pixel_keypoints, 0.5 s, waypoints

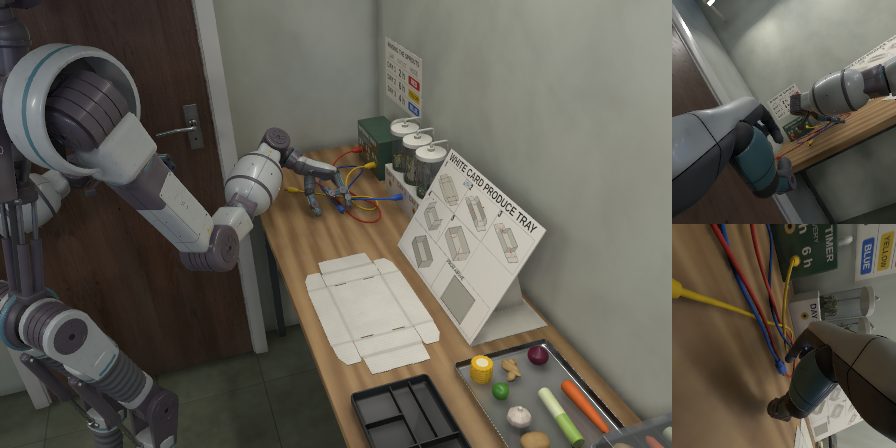R -9 -54 1806, 34 93 -15, 91 -28 29, 50, tips 21 10 153, 22 106 154, 9 54 93. L -499 -130 1792, 71 44 56, -62 77 18, 16, tips 24 -32 133, 26 -84 135, 8 -54 93. Base. Camera 1730, -6 -85 -53

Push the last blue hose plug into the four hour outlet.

R477418493480478494498470493t500505495i501492491m500500500 L297404499329441500336427500t500499500i500500499m500500500 B500500500
